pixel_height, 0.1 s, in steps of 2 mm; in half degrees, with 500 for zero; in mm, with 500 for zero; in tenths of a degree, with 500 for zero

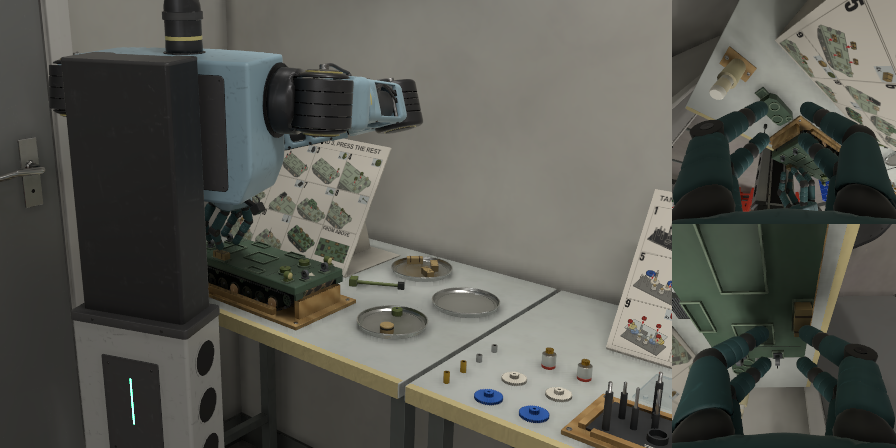R -234 553 1653, -23 95 20, -67 0 -75, 28, tips 18 -22 131, 19 22 131, -19 21 131, -19 -22 131. L -270 468 1962, 1 97 -24, 100 0 2, 30, tips 19 23 131, 19 -23 131, -19 -23 131, -19 23 131. Base. Camera 1449, 0 30 95, 100 0 0

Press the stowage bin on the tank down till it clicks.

R223240443500500500501t500500500i500500500m500500500r500500500 L222161490500500500499t500499500i500500500m500500500r500500500 B500500500
